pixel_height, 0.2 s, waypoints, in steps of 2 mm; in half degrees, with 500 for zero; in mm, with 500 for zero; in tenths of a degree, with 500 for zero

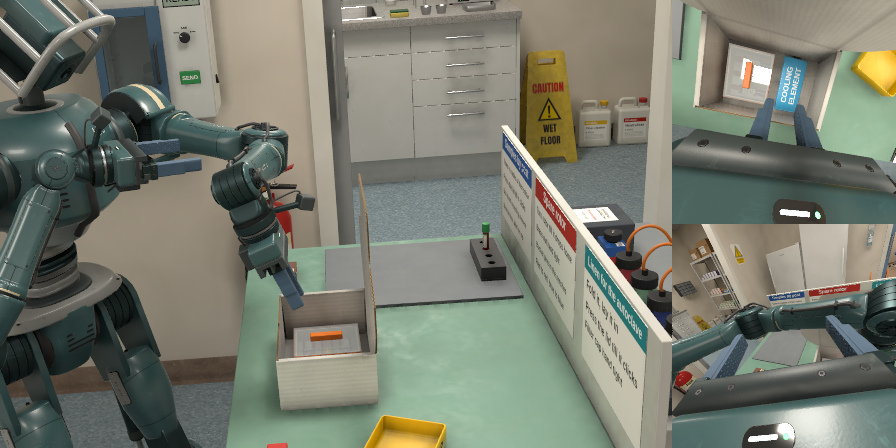R -283 445 1471, 90 7 43, 43 2 -90, 110. L -109 656 1351, 36 93 2, 4 1 -100, 29. Base. Camera 1716, -2 37 93, 100 7 0

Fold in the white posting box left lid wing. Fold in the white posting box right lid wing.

R182154635 L295291532500506500499 B500500500
